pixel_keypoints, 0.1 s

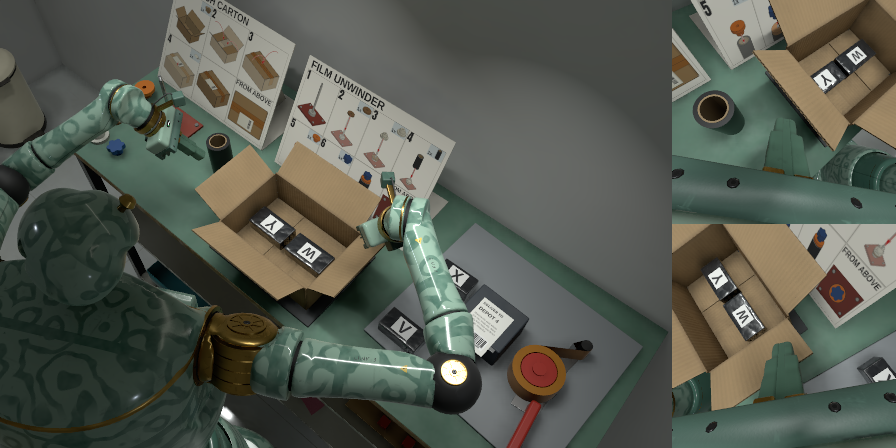R 78 15 1303, -24 11 97, 90 -36 26, 0. L -310 -158 1442, 61 44 66, 0 83 -55, 0. Base. Camera 1312, 1 -55 -83

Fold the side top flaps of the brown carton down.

R567539497546545499554541498 L320351500362401499363387502 B500500500
